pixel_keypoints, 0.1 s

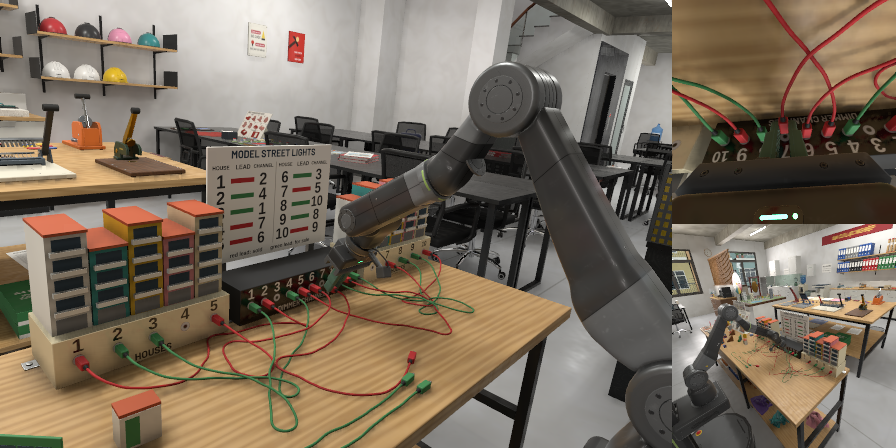R -8 140 1074, -43 71 56, -70 13 -71, 12. Base. Camera 466, 8 -96 -26

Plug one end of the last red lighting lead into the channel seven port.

R516535506496585501490588509 B500500500
